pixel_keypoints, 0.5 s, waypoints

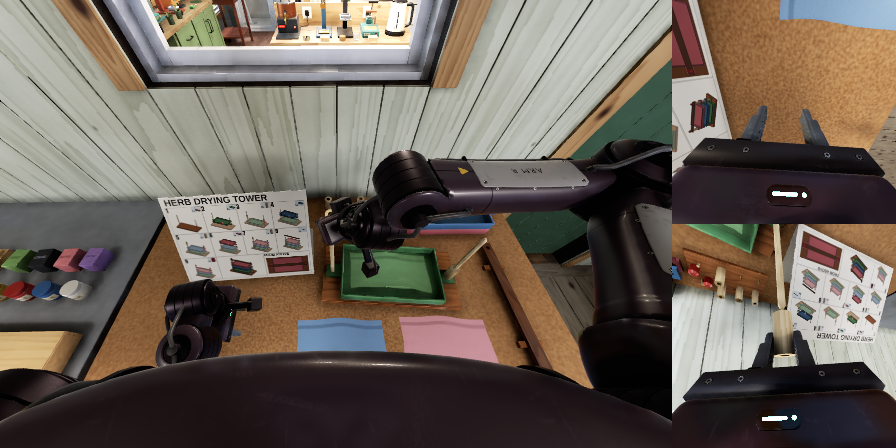R -12 -12 522, -35 -7 94, -87 40 -29, 26. L -251 246 573, 0 53 85, 0 85 -53, 48. Base. Head 0 54. Camera 742, 0 -58 -82

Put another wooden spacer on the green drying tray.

R514500519502489513486499517 L381628500 B500500500
